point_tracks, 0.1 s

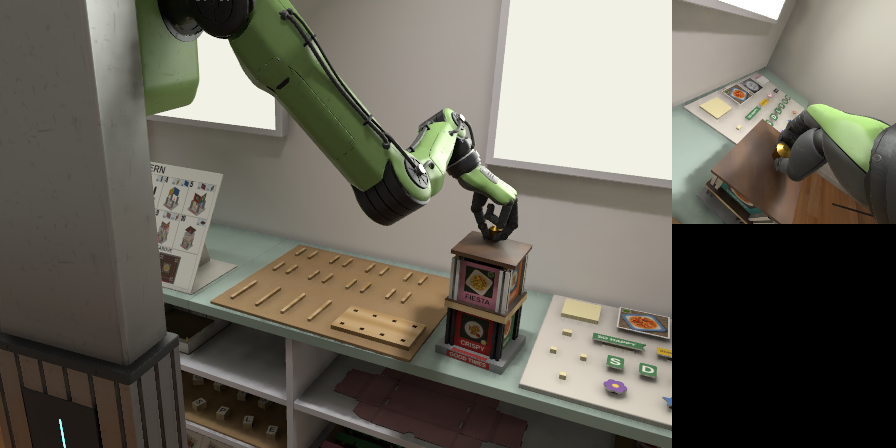R 300 19 1178, 2 93 37, 92 12 -36, 7, tips 15 36 123, 25 62 126, 7 54 124, -10 43 56. Base. Camera 685, 1 -94 -35
0: (496.7, 172.8, 1.133)
1: (484.8, 232.0, 1.183)
2: (499.2, 233.8, 1.173)
3: (0.015, 0.036, 0.123)
4: (0.025, 0.062, 0.126)
5: (0.007, 0.054, 0.124)
6: (-0.010, 0.043, 0.056)
base: (0.000, 0.000, 0.000)

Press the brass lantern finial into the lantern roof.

0: (496.2, 174.5, 1.134)
1: (486.0, 233.8, 1.182)
2: (496.8, 235.2, 1.175)
3: (0.018, 0.063, 0.111)
4: (0.020, 0.043, 0.118)
5: (0.005, 0.043, 0.117)
6: (-0.010, 0.044, 0.056)
